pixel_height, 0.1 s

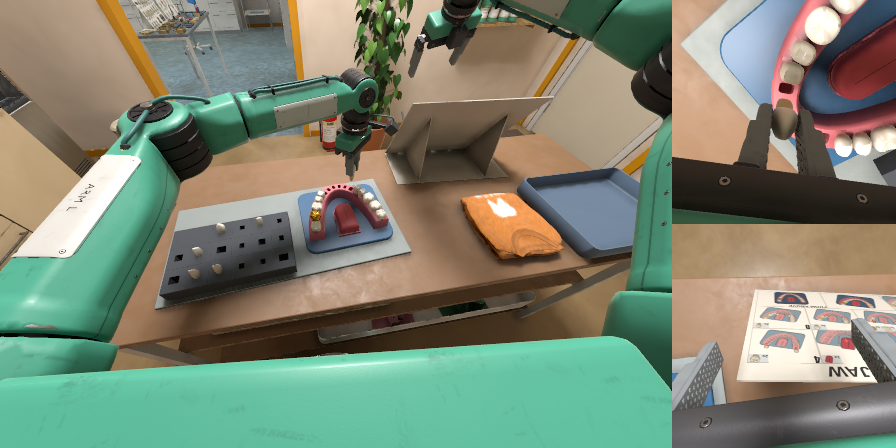R 259 205 706, 2 91 42, 95 -15 28, 110. L 46 410 529, 1 100 1, -53 1 -85, 21. Base. Camera 546, 0 78 62, 100 0 0

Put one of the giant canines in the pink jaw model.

R432064341 L351169131500500500479 B500500500
